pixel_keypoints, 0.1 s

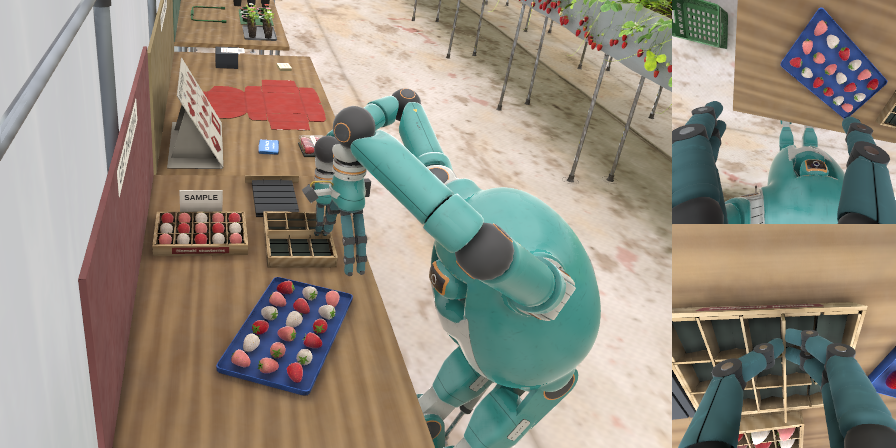R -42 15 1920, -9 90 42, 17 43 -89, 0, tips 0 -8 145, 12 8 146, -12 7 146. L 10 39 1289, -9 86 50, -32 -50 81, 126, tips 0 75 145, 12 -74 147, -12 -74 147. Camera 1027, 8 -86 -50

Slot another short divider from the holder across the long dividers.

R487447500t500514493i500489495m500487494 L511444500492501500518562500
